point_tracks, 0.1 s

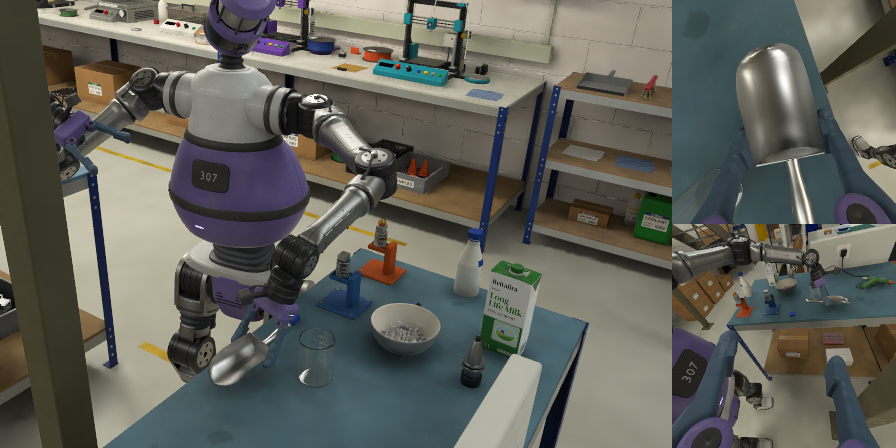R -522 -164 1522, 84 54 -7, -49 69 -53, 100. L -164 249 1320, -42 89 20, -77 -46 43, 72. Camera 1762, 5 -90 -44
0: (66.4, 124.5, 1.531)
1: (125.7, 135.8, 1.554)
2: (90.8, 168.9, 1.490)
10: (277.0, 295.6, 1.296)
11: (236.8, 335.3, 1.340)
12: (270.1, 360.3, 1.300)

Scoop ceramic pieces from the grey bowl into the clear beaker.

0: (66.5, 124.5, 1.531)
1: (125.8, 135.8, 1.554)
2: (90.9, 168.8, 1.490)
10: (278.3, 291.3, 1.296)
11: (240.6, 332.8, 1.339)
12: (270.0, 354.8, 1.302)
